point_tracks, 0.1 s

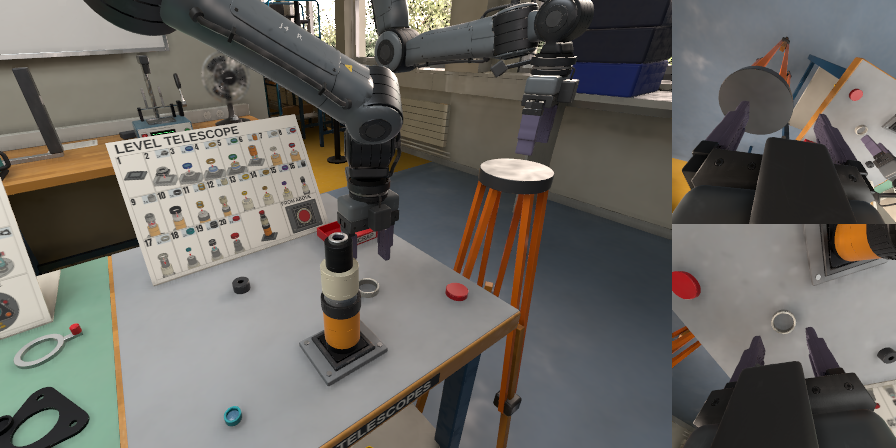R 58 60 617, 3 88 48, -90 24 -37, 60. L 390 -163 667, 4 88 48, -68 38 -63, 94. Base. Camera 1272, -4 -88 -48
0: (367.4, 195.6, 0.560)
1: (385.0, 249.8, 0.632)
2: (347.2, 261.9, 0.602)
10: (548.4, 74.8, 0.610)
11: (523.1, 147.6, 0.631)
12: (540.7, 134.6, 0.703)
base: (0.000, 0.000, 0.000)

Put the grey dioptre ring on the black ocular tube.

0: (366.6, 210.6, 0.572)
1: (384.5, 262.1, 0.644)
2: (347.3, 274.7, 0.614)
10: (548.5, 74.8, 0.609)
11: (523.2, 147.6, 0.631)
12: (540.9, 134.6, 0.703)
